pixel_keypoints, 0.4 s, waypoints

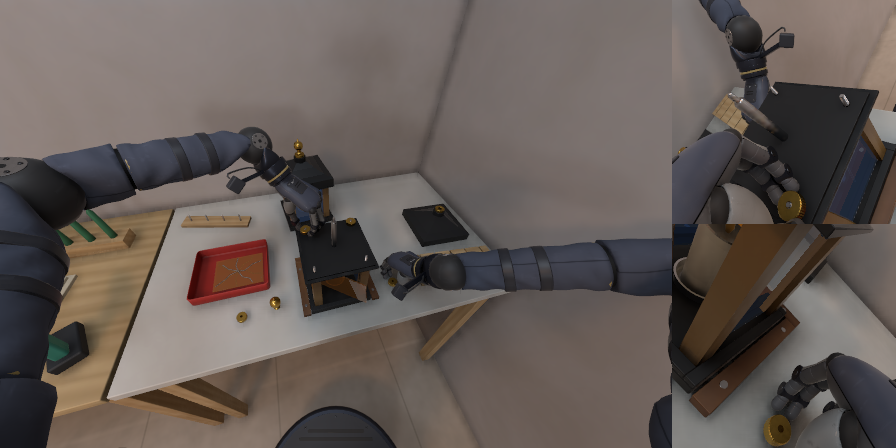R 164 164 652, 1 68 73, -46 -65 61, 34, tips 15 22 124, 24 71 125, 6 71 125, -10 40 66, -21 39 59. L -77 11 575, -1 71 71, -95 -24 22, 19, tips 14 -29 124, 24 -64 125, 6 -62 125, -10 -42 56, -22 -41 51. Base. Head 0 45. Camera 591, 0 -71 -70

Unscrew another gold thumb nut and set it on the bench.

R564549504561594506551576498t501500500i500501500m500499500r500500500l500500500 L463448500464508487473503513t504495499i499502499m501500500r500500502l501500501 B500500500 E502503
